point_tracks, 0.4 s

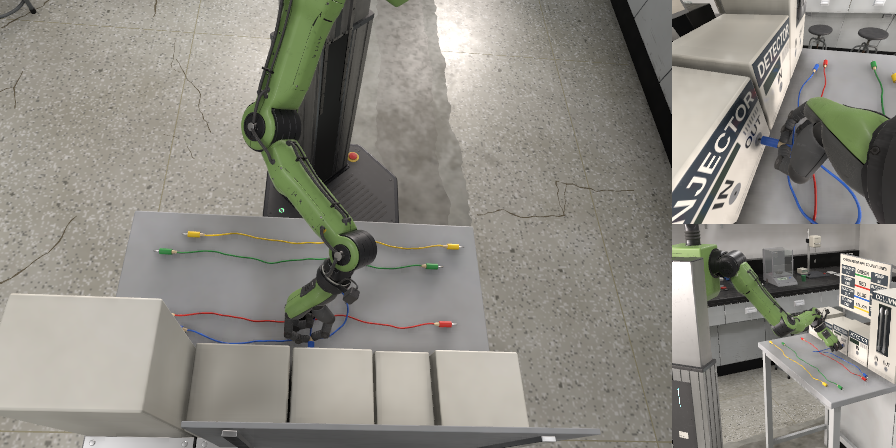R -49 228 974, 13 86 50, -99 7 14, 0, tips 18 37 106, 22 53 108, 6 44 66, -10 41 59. Base. Camera 1008, 9 -46 -88
0: (300.1, 291.0, 0.914)
1: (315.1, 338.8, 0.973)
2: (305.1, 339.2, 0.976)
3: (0.018, 0.037, 0.106)
4: (0.022, 0.053, 0.108)
5: (0.006, 0.044, 0.066)
6: (-0.010, 0.041, 0.059)
base: (0.000, 0.000, 0.000)

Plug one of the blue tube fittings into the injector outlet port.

0: (301.4, 296.4, 0.907)
1: (316.7, 344.3, 0.966)
2: (306.7, 344.7, 0.968)
3: (0.018, 0.044, 0.102)
4: (0.021, 0.045, 0.103)
5: (0.006, 0.044, 0.063)
6: (-0.010, 0.042, 0.057)
